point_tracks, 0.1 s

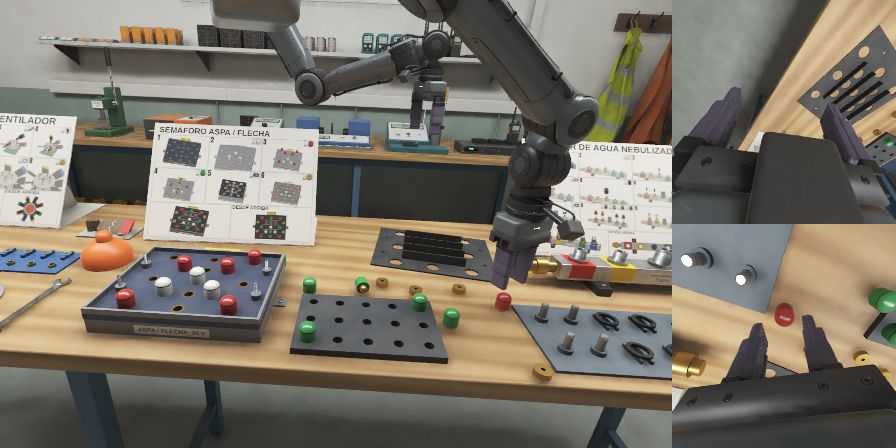R 315 97 662, -4 92 38, -89 14 -44, 41. L 249 -273 1030, -4 92 38, 30 37 -88, 94. Base. Camera 399, 4 -92 -38
0: (524.2, 215.0, 0.616)
1: (519.5, 273.2, 0.675)
2: (496.7, 280.2, 0.648)
10: (429.0, 81.0, 0.984)
11: (434.1, 129.5, 0.980)
12: (413.2, 123.8, 1.080)
base: (0.000, 0.000, 0.000)

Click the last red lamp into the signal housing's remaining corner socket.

0: (522.2, 223.6, 0.621)
1: (517.7, 280.6, 0.680)
2: (495.0, 287.8, 0.653)
